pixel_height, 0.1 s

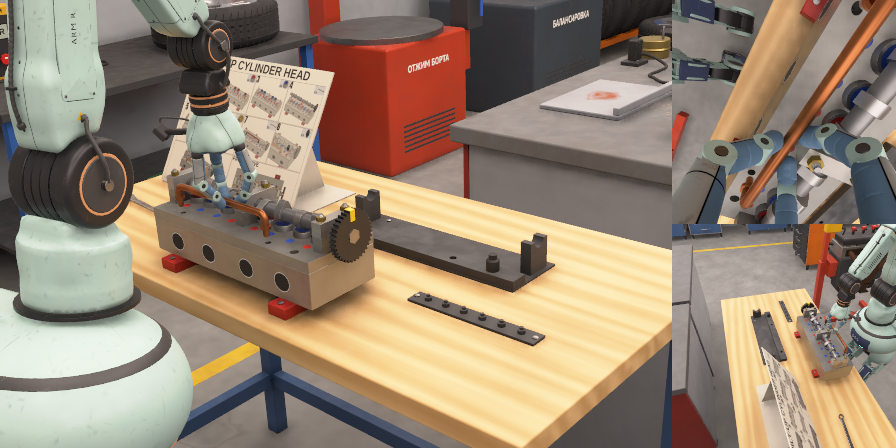R -211 501 1354, 3 100 4, 70 -5 72, 18, tips 0 -9 146, 17 13 147, -17 13 147. Base. Camera 655, -2 38 92, 100 6 0

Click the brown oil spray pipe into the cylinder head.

R224199152497500503485t500521487i493484494m507484494 B500500500
